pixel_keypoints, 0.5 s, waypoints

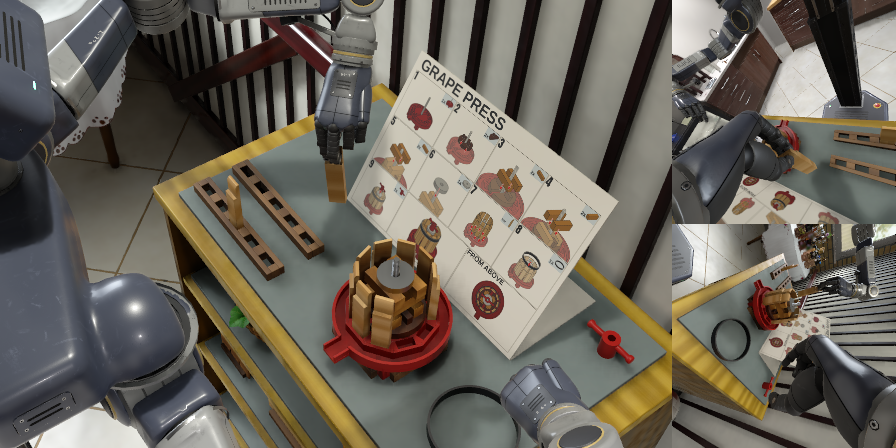R 253 228 1009, 46 29 84, -59 -60 54, 29, tips 15 16 125, 15 77 125, 6 43 74, -10 41 66, -21 39 60. L -6 -112 1289, -1 66 75, 24 -73 64, 2, tips 15 -37 124, 21 -54 126, 5 -53 125, -10 -42 56, -22 -42 51. Base. Camera 1143, 0 -66 -75

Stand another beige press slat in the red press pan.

R682767500726808499695760501t500500500i500499500m500500499r500500499l500500500 L551325427546414431548427433t504471487i498519492m500513492r500499499l500500500 B500500500
